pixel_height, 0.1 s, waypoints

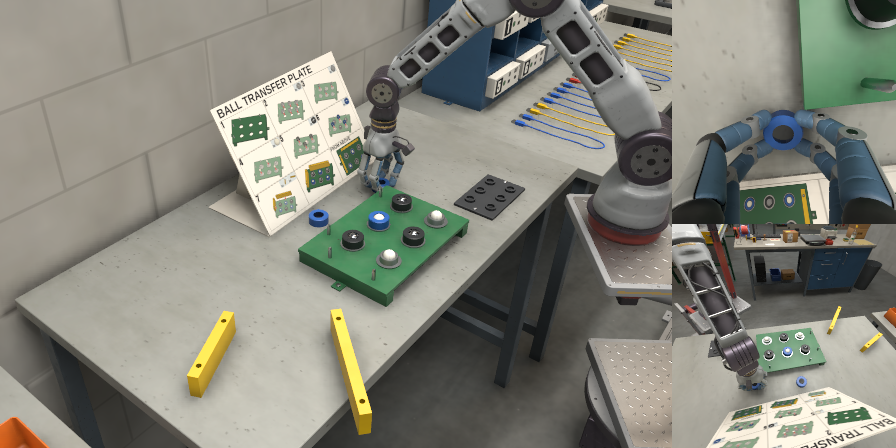R 117 872 1391, 0 100 0, -69 0 -72, 24, tips 19 -21 145, 18 19 145, -18 19 145, -18 -20 145. Base. Camera 892, 1 58 81, 100 -1 0

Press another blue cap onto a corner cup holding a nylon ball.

R380178030500500500485t499521491i500469484m500471486r500532485 B500500500
